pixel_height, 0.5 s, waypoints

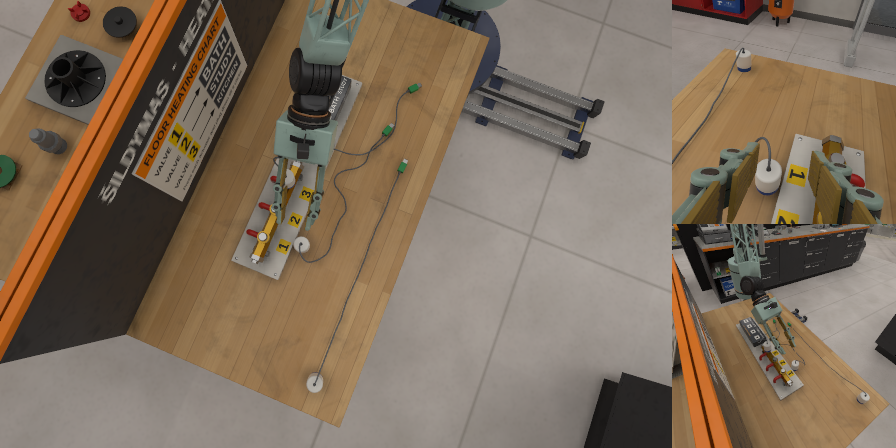R -98 962 167, -17 66 -73, -97 1 23, 56. Camera 1119, 0 99 15, 100 0 0

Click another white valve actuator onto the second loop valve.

R300235115497508501500
